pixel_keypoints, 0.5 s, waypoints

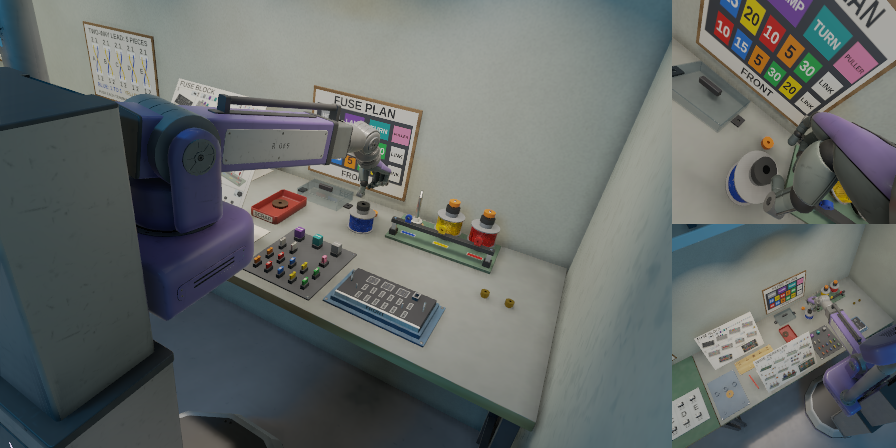R 91 -90 1273, -10 86 50, 50 -39 77, 26, tips 16 17 107, 16 79 105, 6 36 86, -9 32 78, -18 32 70. Base. Camera 656, 10 -86 -49

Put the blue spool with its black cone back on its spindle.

R534396501524459498532449504t501499502i500501502m500501502r500500500l500500500 B500500500
